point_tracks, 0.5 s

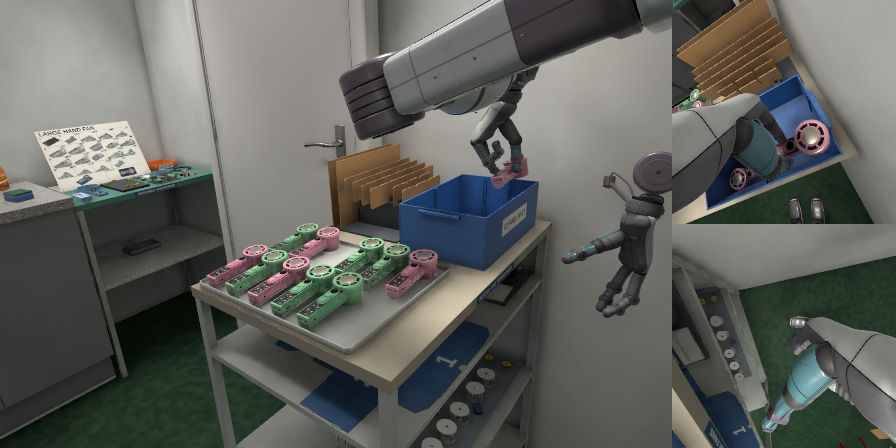R 533 124 901, -77 63 10, 64 75 17, 119, tips 21 -14 152, 30 130 154, 6 130 155. L 423 -136 1056, 43 90 9, 69 -26 -67, 10, tips 21 -37 153, 23 -80 155, 9 -56 79. Base. Camera 1237, -7 -94 -33
0: (635.5, 246.2, 0.888)
1: (569.6, 257.3, 0.889)
2: (604.9, 305.3, 0.913)
3: (0.021, -0.014, 0.152)
4: (0.030, 0.130, 0.154)
5: (0.006, 0.130, 0.155)
10: (486.7, 123.2, 1.045)
11: (511.7, 165.7, 1.046)
12: (500.0, 170.0, 1.066)
13: (0.021, -0.037, 0.153)
14: (0.023, -0.080, 0.155)
15: (0.009, -0.056, 0.079)
base: (0.000, 0.000, 0.000)

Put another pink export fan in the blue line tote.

0: (635.5, 246.1, 0.888)
1: (569.6, 257.2, 0.889)
2: (604.9, 305.2, 0.913)
10: (486.2, 142.9, 1.059)
11: (510.0, 184.8, 1.064)
12: (502.3, 187.4, 1.078)
13: (0.023, -0.053, 0.148)
14: (0.026, -0.061, 0.149)
